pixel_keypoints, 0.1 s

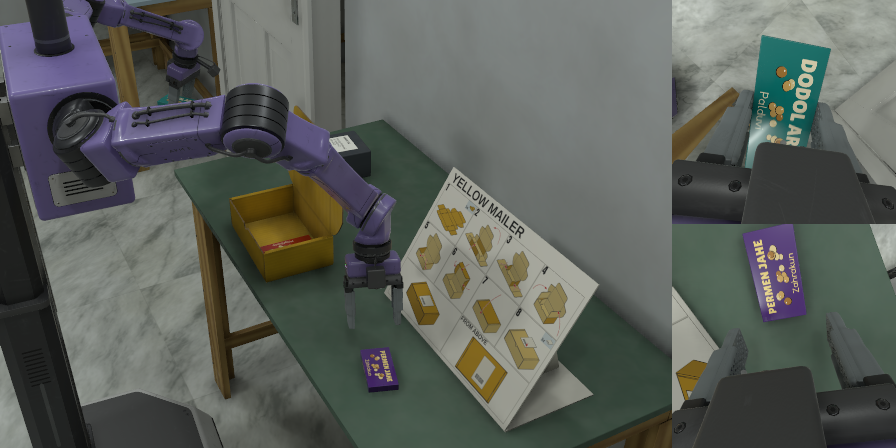R 70 173 1540, 4 94 33, -99 7 -9, 74. L -440 -350 2363, -22 74 64, 45 -50 74, 54. Base. Camera 1091, -1 -83 -56

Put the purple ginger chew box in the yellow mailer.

R536558498563645498513652498 L349260500351308499338321501 B500500500
